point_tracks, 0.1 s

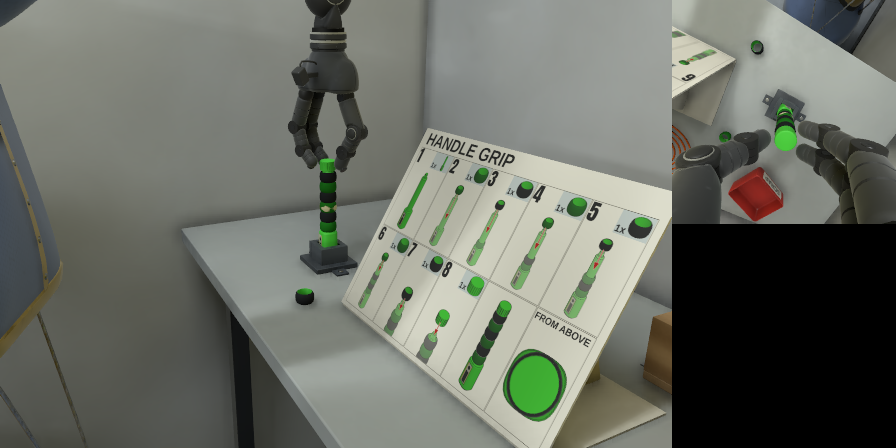R -13 -115 1069, 0 95 32, -77 -20 60, 31, tips 0 -27 176, 15 26 178, -15 26 178. Camera 431, 0 -95 -32
0: (327.4, 84.6, 1.031)
1: (339.0, 157.9, 1.054)
2: (316.5, 153.8, 1.084)
3: (0.000, -0.027, 0.176)
4: (0.015, 0.026, 0.178)
5: (-0.015, 0.026, 0.178)

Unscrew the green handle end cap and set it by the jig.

0: (327.0, 84.7, 1.030)
1: (333.5, 158.9, 1.047)
2: (321.1, 153.0, 1.090)
3: (0.000, -0.028, 0.176)
4: (0.015, 0.027, 0.177)
